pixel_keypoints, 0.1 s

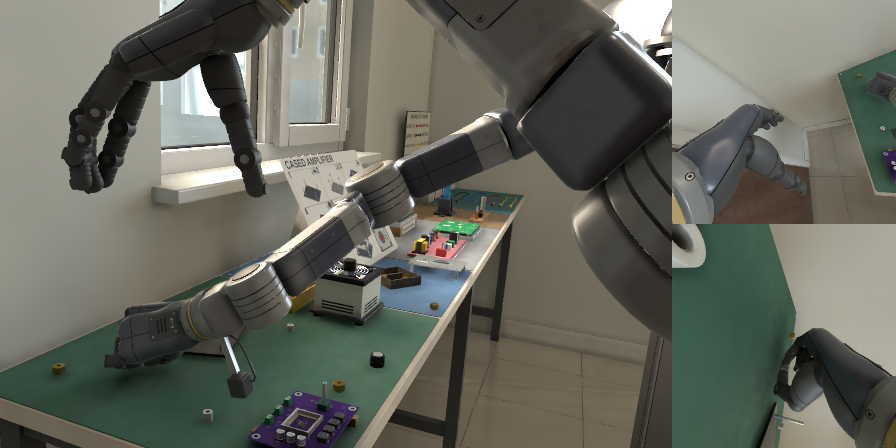R -284 199 808, -44 47 77, -87 -1 -50, 1, tips 18 35 106, 18 57 108, 6 44 67, -10 41 60, -22 41 54. L -119 -35 422, -5 98 21, 100 6 -1, 96, tips 15 12 123, 21 -106 124, 4 -106 125, -13 -107 122, -28 -104 102. Base. Camera 386, 5 -98 -21

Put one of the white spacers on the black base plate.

R320668501309706500297708503t500501499i500498499m500500500r500500499l500500500 L341177500 B500500500
